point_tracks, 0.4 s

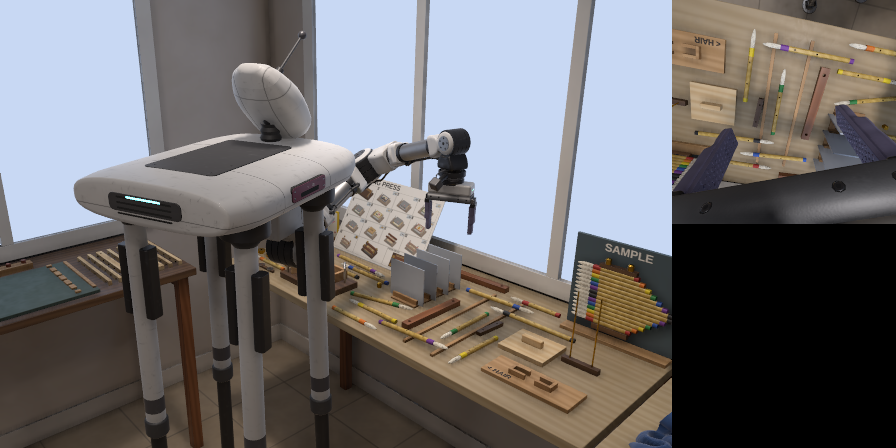R 296 7 1637, 0 95 31, -91 -13 40, 100. Base. Camera 1665, -1 -94 -33
0: (450.6, 181.1, 1.599)
1: (470.8, 228.6, 1.613)
2: (425.8, 222.6, 1.661)
base: (0.000, 0.000, 0.000)

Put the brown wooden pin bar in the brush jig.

0: (466.4, 195.6, 1.531)
1: (486.4, 242.9, 1.554)
2: (444.2, 244.0, 1.549)
